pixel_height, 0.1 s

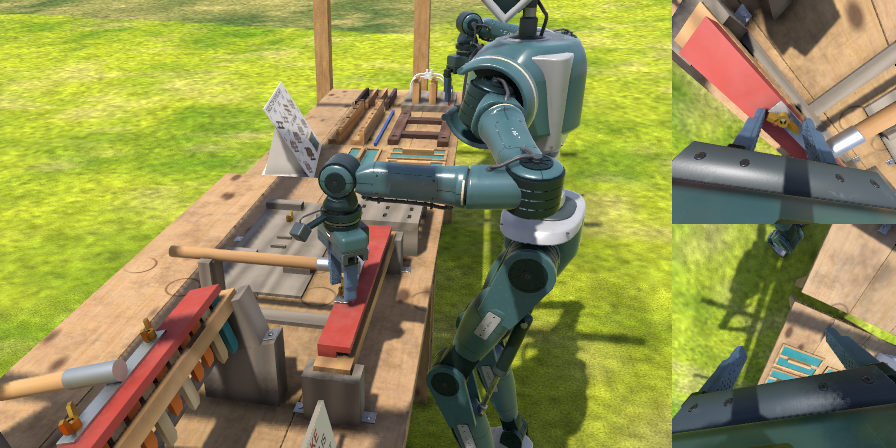R 376 436 1809, 1 100 0, -92 1 -39, 110. L -4 556 923, -1 100 0, -40 -1 92, 52. Base. Camera 703, -1 43 90, 100 3 0

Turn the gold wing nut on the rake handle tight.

R464095266 L342284146500440500500 B500500500
